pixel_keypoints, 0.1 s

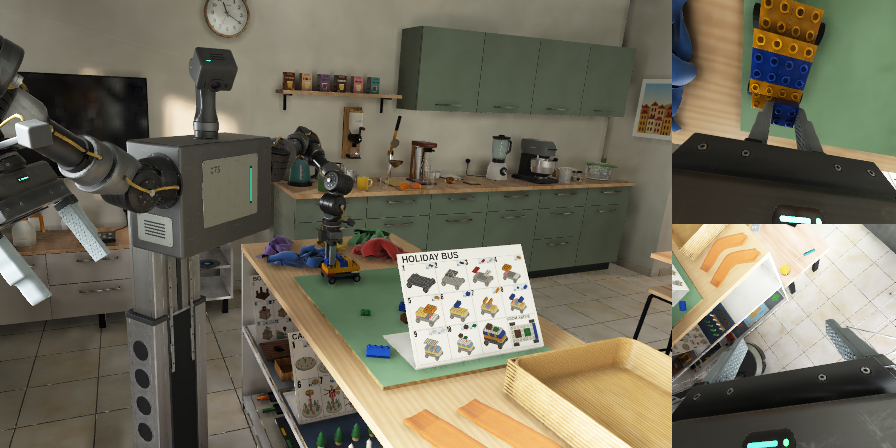R -304 51 579, 52 83 23, -8 31 -95, 110. L -22 130 1854, -5 96 26, 35 26 -90, 30. Base. Camera 702, 5 -97 -26

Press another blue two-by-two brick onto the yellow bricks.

R166432501 L495505500494553508493550493 B500500500
